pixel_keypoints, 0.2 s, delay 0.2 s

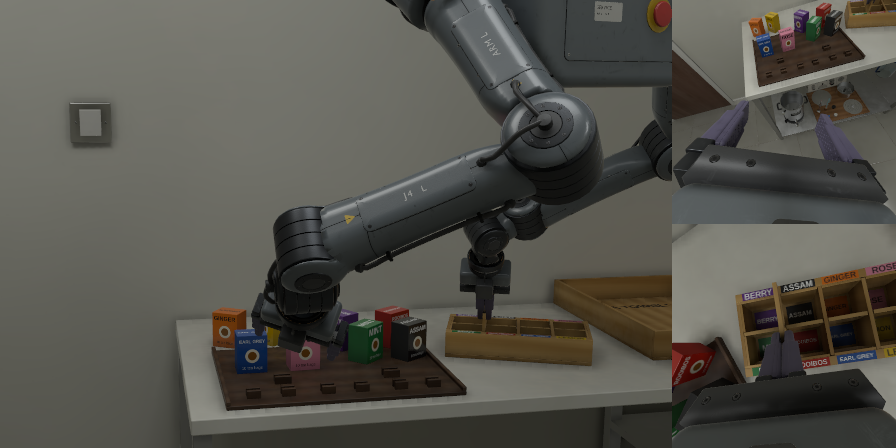R 297 173 1882, 9 75 65, 98 4 -18, 5. L -53 155 1301, -8 41 91, 95 32 -6, 94. Base. Camera 568, 1 -99 -17

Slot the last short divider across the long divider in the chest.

R647565500641629500651630500 L465623500 B500500500
